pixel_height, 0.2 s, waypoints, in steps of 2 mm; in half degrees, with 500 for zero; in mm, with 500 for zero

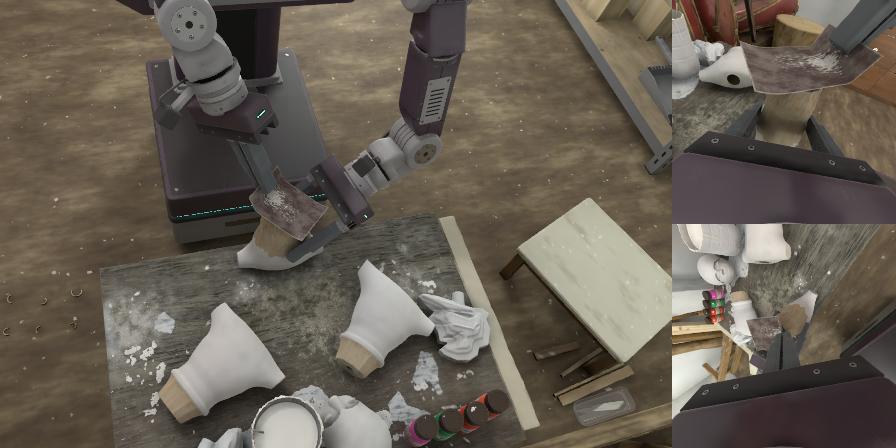R -3 696 473, 40 88 -26, -75 48 46, 2. L 31 811 451, -76 48 -45, -51 -1 86, 74. Camera 1341, 13 85 50, 99 -15 0

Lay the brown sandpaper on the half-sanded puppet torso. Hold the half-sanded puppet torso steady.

R264185316500500499499 L281234264500500499491
